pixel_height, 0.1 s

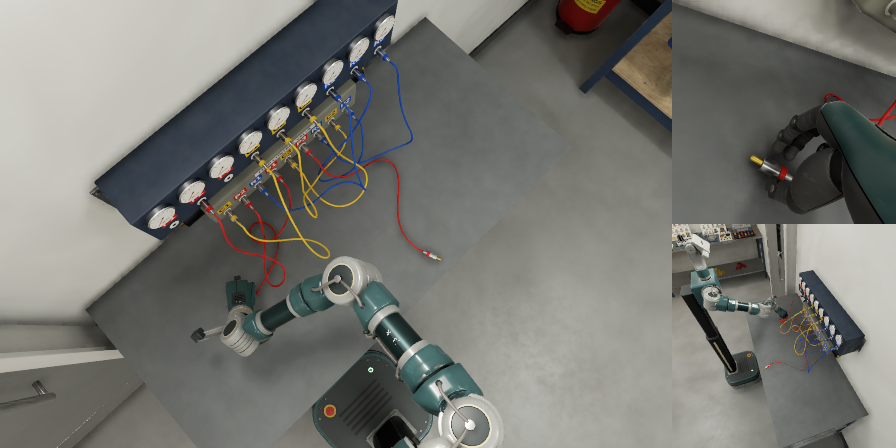R -274 1299 94, -11 99 2, -16 -4 99, 24, tips 15 27 124, 24 66 126, 6 66 125, -10 40 66, -21 39 60. Base. Camera 1322, 0 97 22, 100 0 0

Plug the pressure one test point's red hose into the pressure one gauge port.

R238296010500500500501t500500500i500500500m500500500r500500501l500499500 B500500500
